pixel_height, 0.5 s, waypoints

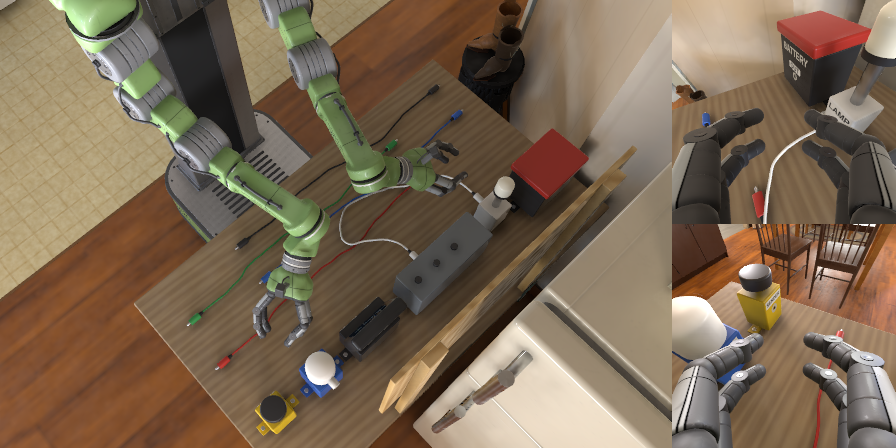R -143 1369 313, -26 56 -78, -95 1 32, 40, tips 18 -28 147, 18 28 147, -18 28 147, -18 -28 146. L 251 1358 698, 81 51 30, 29 10 -95, 40, tips 18 28 147, 18 -29 147, -18 -28 146, -18 28 147. Base. Camera 1469, -1 92 38, 100 2 0

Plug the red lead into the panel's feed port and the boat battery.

R227349079500554501501t500500499i500500500m500500500r500500501 L419175081487447501501t500500500i500500500m500500500r500500500 B500500500
